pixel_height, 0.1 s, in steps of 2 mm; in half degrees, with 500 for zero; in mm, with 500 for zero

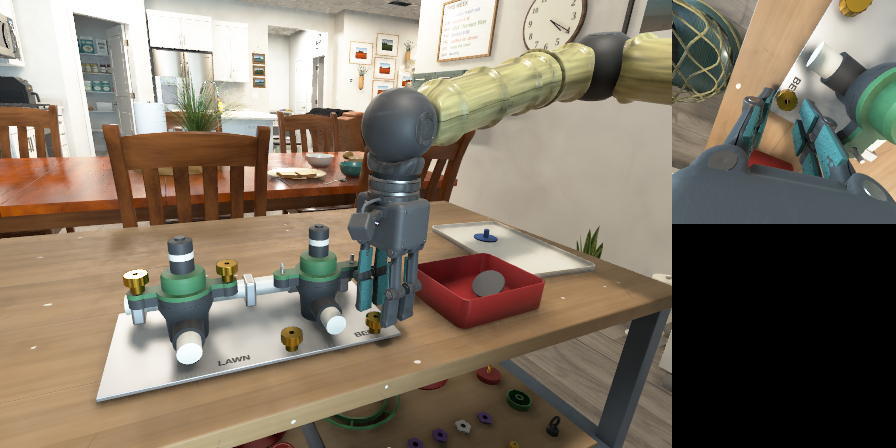R 75 256 453, 0 100 0, -60 0 80, 36. Camera 1105, 1 31 95, 100 -4 0

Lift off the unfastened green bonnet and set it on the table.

R385277442500500500506
